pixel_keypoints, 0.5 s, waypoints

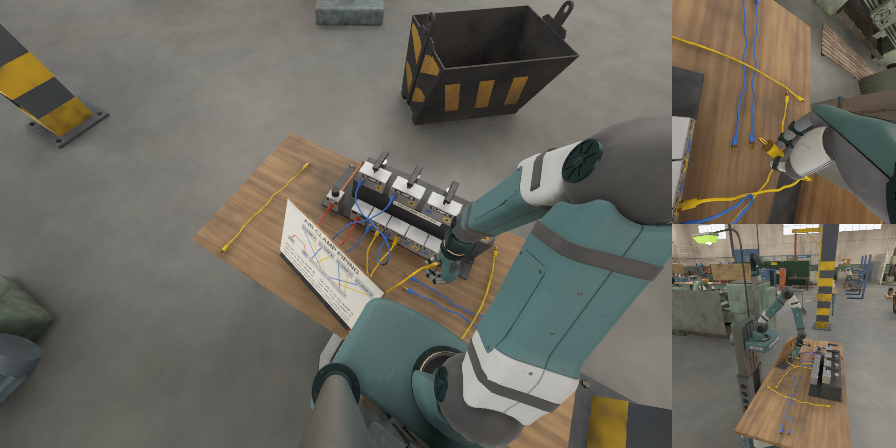R 292 133 780, -30 10 95, 26 97 -2, 8, tips 15 34 124, 22 59 125, 4 56 125. Base. Head 34 63. Camera 1811, 0 -45 -89

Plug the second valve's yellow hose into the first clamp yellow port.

R580484633553494602557500605t503524491i498484494m501492496 B500500500 E500500
